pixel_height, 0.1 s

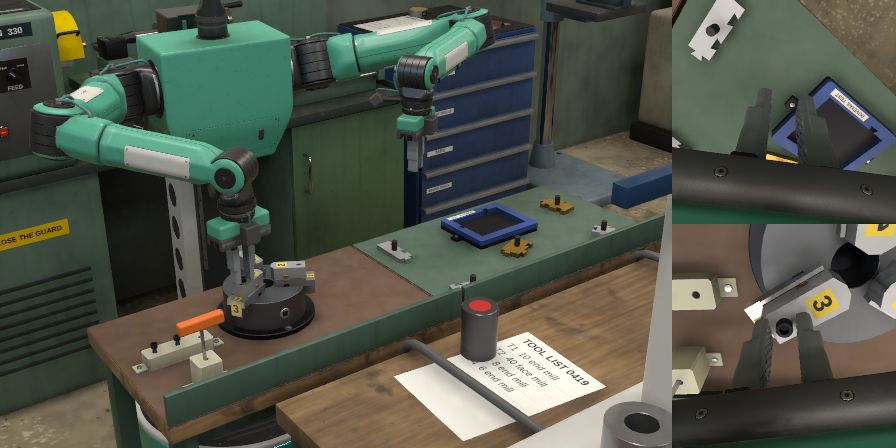R -195 815 1562, 0 100 -1, 74 0 68, 20. L 157 754 1957, 0 100 1, 45 0 89, 20. Camera 937, -1 42 91, 100 3 0

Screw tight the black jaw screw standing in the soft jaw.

R242274122500502500500 L414163183
